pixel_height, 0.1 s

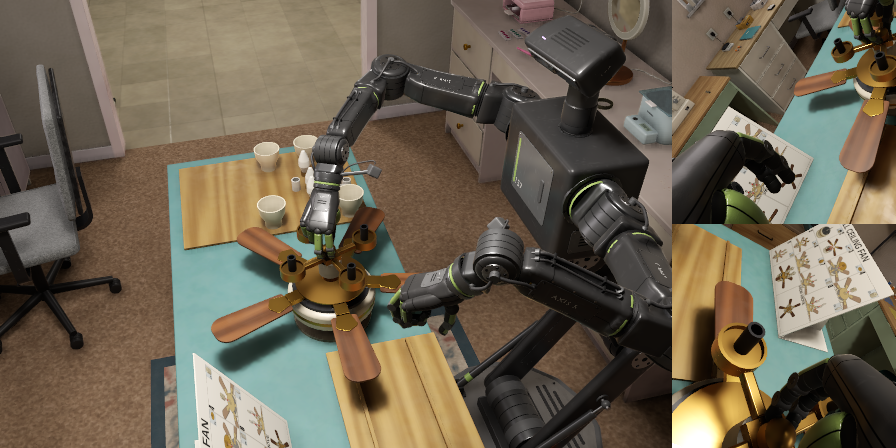R -54 1010 1160, 0 100 1, -27 1 -96, 19, tips 13 27 124, 26 61 125, 6 62 125, -9 41 58, -21 41 52. L 118 852 783, 0 100 1, 92 0 -39, 49, tips 15 -15 124, 24 -78 125, 6 -79 126, -9 -40 66, -22 -39 60. Base. Camera 1220, -2 63 78, 100 4 0

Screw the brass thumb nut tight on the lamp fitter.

R328248210500534500485t507538483i494480491m499482491r499501498l500500500 L424322368500500500501t500501500i500500500m500499500r500500500l500500499 B500500500
